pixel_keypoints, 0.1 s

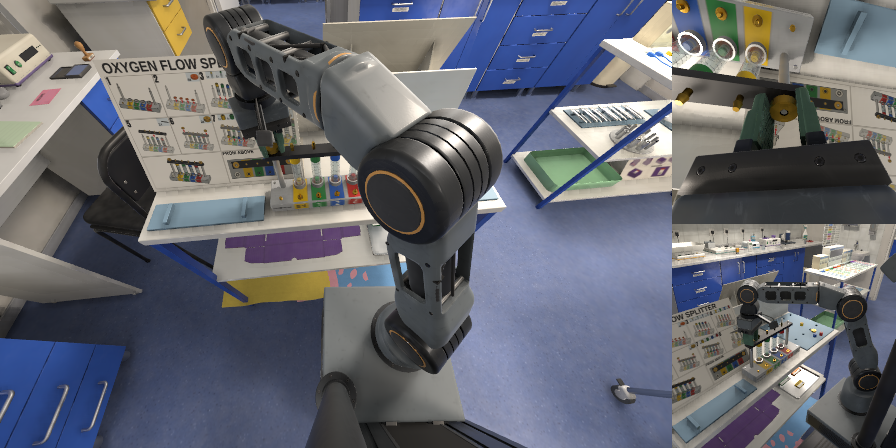R -142 -171 490, 0 52 86, -89 38 -23, 27. Base. Camera 495, 0 -52 -86

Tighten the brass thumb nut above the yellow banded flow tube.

R418298501439380495430384507 B500500500
